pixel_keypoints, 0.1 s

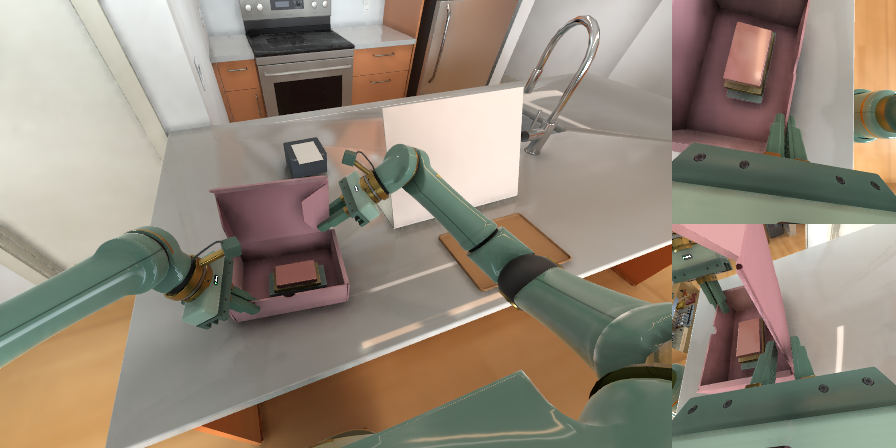R -29 -6 574, -80 52 32, -20 -71 67, 20. L -159 156 491, 49 52 70, 19 72 -67, 3. Base. Camera 521, 0 -68 -73

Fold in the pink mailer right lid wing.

R531450500487503503484486496 L362586500416627503416614496 B500500500
